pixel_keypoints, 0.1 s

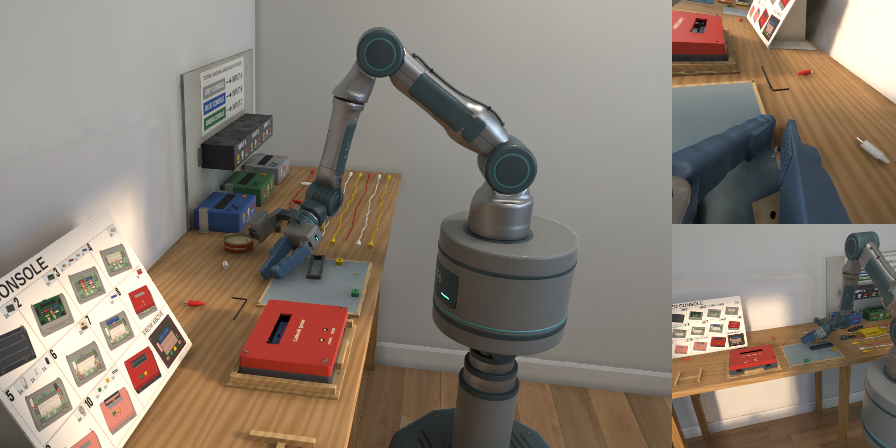R -157 111 1540, -51 70 -49, -79 -16 60, 13. Base. Camera 660, 4 -94 -35

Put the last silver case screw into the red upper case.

R459514500435570501427567498 B500500500
